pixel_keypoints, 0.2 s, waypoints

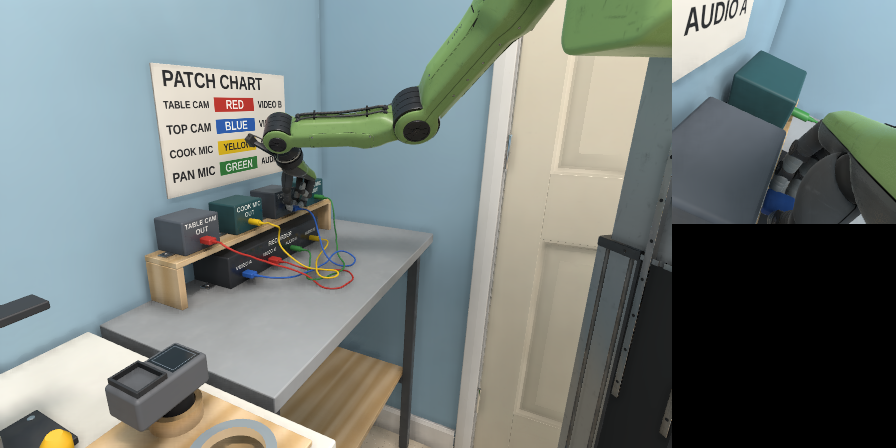R -110 -48 1010, -16 91 38, 52 -25 82, 15, tips 13 32 124, 23 61 125, 6 63 123, -10 43 56. Base. Camera 1174, -1 -96 -29

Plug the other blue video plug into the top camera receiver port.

R461403502453471508458469496t505520493i499490497m500493497r500500500 B500500500
